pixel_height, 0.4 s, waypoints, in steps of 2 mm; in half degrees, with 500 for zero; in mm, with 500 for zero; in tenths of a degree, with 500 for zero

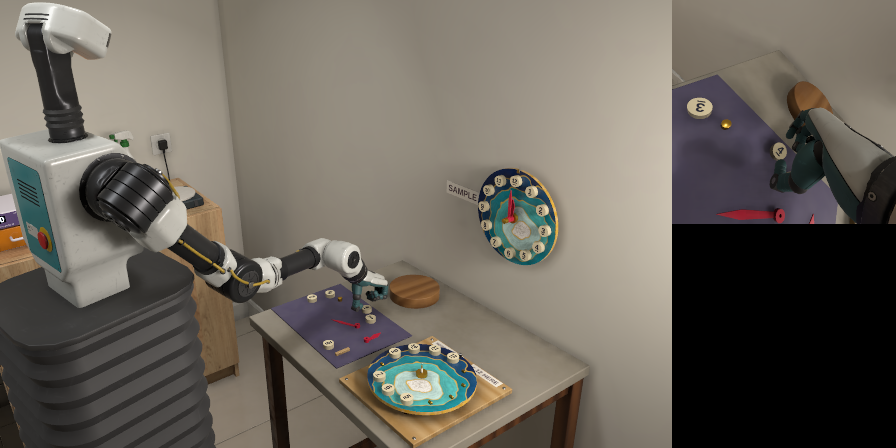R 52 910 1486, 0 100 0, 69 0 72, 22, tips 16 21 106, 17 72 107, 6 43 74, -9 40 66, -21 39 60. Base. Camera 1729, -1 41 91, 100 4 0

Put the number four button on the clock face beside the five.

R366312400500500500501t500499500i500500500m500500500r500500499l500500500
